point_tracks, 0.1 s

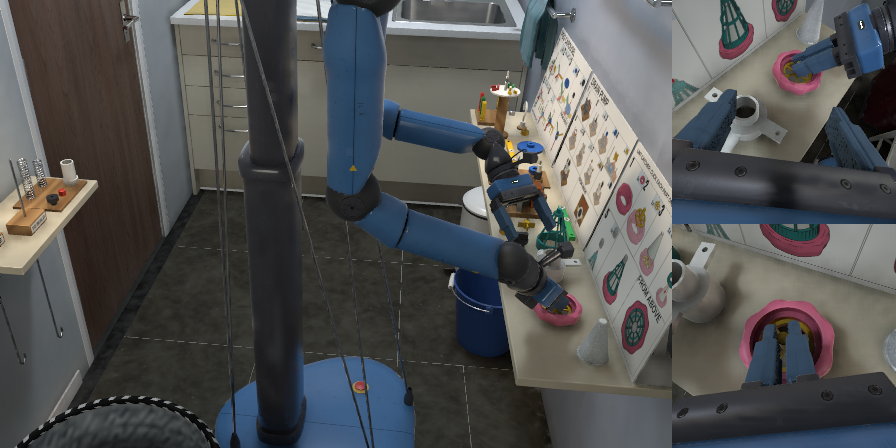R 460 159 1365, 63 39 67, 47 49 -73, 12. L 427 12 1444, 34 88 -33, -91 21 -37, 94. Base. Camera 1689, 2 -85 -53
0: (532.1, 280.2, 1.285)
1: (551.6, 295.2, 1.377)
2: (562.6, 304.0, 1.354)
10: (506.4, 181.3, 1.484)
11: (508.8, 234.0, 1.423)
12: (550.3, 222.8, 1.465)
base: (0.000, 0.000, 0.000)

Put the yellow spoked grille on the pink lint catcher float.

0: (532.2, 279.2, 1.283)
1: (553.7, 295.8, 1.370)
2: (560.8, 301.5, 1.356)
10: (506.1, 181.2, 1.484)
11: (508.5, 233.8, 1.423)
12: (550.0, 222.6, 1.465)
